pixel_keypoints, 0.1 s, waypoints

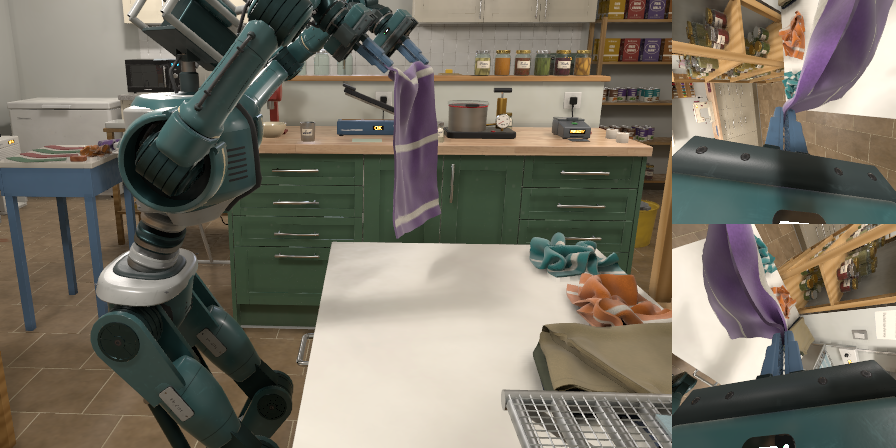R 101 -327 1254, 74 67 3, 59 -64 -49, 4. L 201 -380 1440, 66 74 -14, -60 63 50, 4. Base. Camera 1312, 0 -96 -28

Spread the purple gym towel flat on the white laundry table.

R519209487560274486566264488 L559212489590269487596262490 B500501500
